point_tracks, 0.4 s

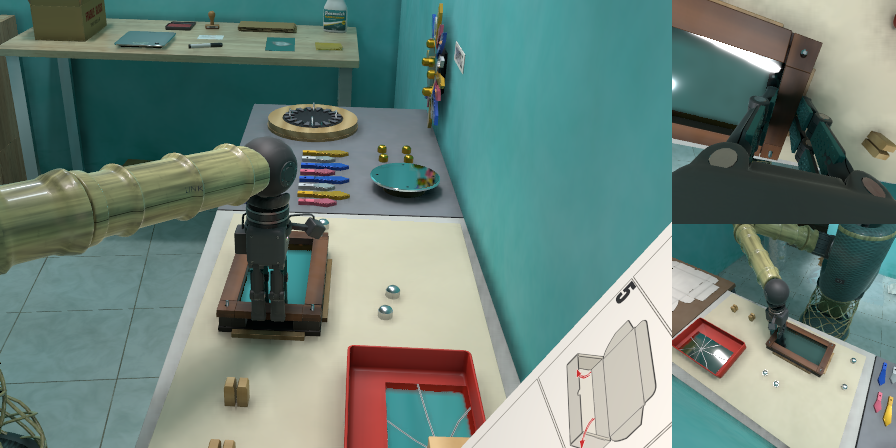R -104 124 1140, -2 89 45, -4 45 -89, 27. Base. Camera 694, 3 -89 -45
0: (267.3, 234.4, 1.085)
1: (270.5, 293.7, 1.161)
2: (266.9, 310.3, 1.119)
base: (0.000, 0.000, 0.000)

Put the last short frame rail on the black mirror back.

0: (267.4, 234.7, 1.086)
1: (270.8, 291.4, 1.169)
2: (266.0, 313.6, 1.112)
